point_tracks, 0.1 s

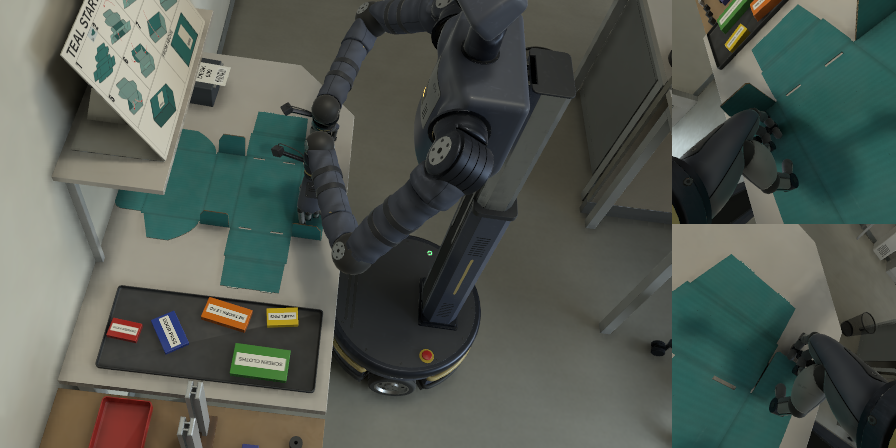R -59 -205 1951, -13 78 61, 6 -61 79, 25, tips 17 21 106, 16 78 108, 6 44 74, -10 40 66, -21 39 59. L -83 -41 1843, -8 27 96, 12 -95 28, 22, tips 17 -21 106, 16 -73 108, 6 -43 74, -10 -40 66, -22 -40 59. Base. Camera 1531, 10 -54 -83
0: (319.2, 113.4, 1.877)
1: (313.6, 154.9, 1.933)
2: (315.0, 146.5, 1.968)
3: (0.017, 0.021, 0.106)
4: (0.016, 0.078, 0.108)
5: (0.006, 0.044, 0.074)
6: (-0.010, 0.040, 0.066)
7: (-0.021, 0.039, 0.059)
10: (305.7, 193.6, 1.728)
11: (305.1, 200.3, 1.849)
12: (303.0, 215.1, 1.837)
13: (0.017, -0.021, 0.106)
14: (0.016, -0.073, 0.108)
15: (0.006, -0.043, 0.074)
16: (-0.010, -0.040, 0.066)
17: (-0.022, -0.040, 0.059)
base: (0.000, 0.000, 0.000)

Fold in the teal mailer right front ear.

0: (318.8, 110.7, 1.865)
1: (313.2, 153.5, 1.912)
2: (314.3, 146.7, 1.947)
4: (0.016, 0.072, 0.107)
7: (-0.021, 0.040, 0.059)
10: (305.5, 195.4, 1.733)
11: (305.5, 200.9, 1.855)
12: (303.3, 216.4, 1.843)
14: (0.016, -0.077, 0.111)
15: (0.006, -0.043, 0.075)
16: (-0.009, -0.040, 0.066)
17: (-0.021, -0.040, 0.060)
